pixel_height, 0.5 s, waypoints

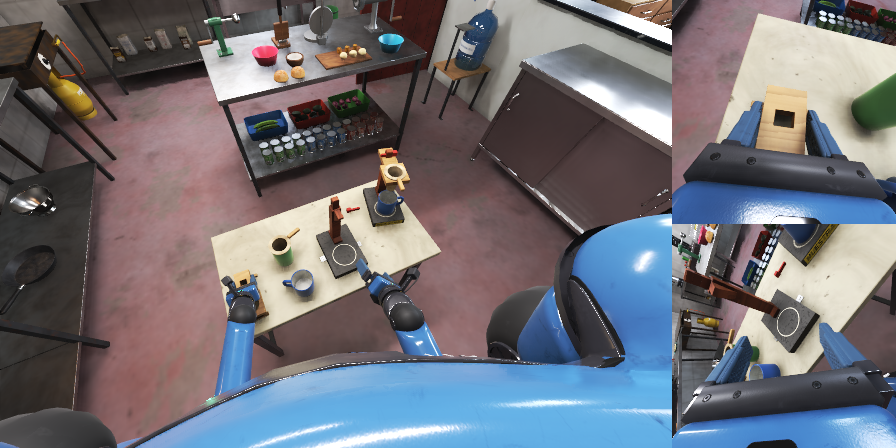R 116 753 312, -23 58 78, 80 57 -19, 94. L -337 898 327, -31 64 70, 91 0 41, 60. Base. Camera 943, 0 84 54, 100 0 0

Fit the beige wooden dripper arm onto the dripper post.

R372270190 L267245187501501500490 B500500500
